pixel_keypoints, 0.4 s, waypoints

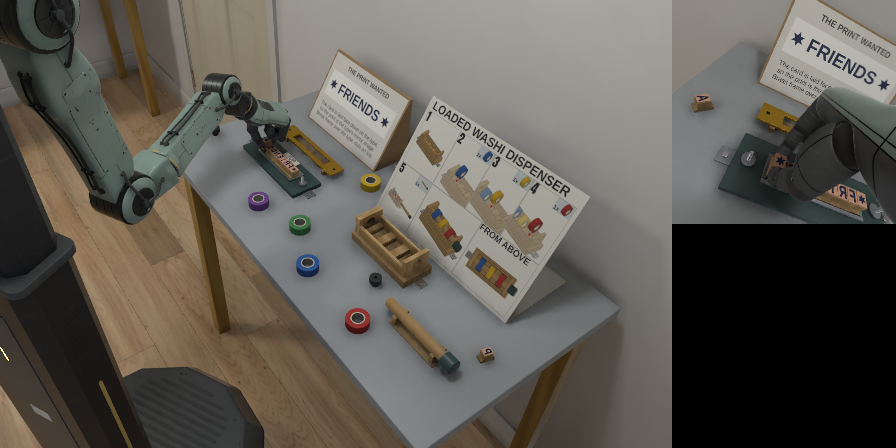R -179 -219 1607, -10 59 80, 86 -35 36, 6, tips 19 38 148, 21 72 150, 8 54 76, -14 51 68. Base. Camera 996, 1 -73 -69

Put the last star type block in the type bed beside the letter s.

R431324499429376500434374498t501511497i501490497m500500500r500500500 B500500500
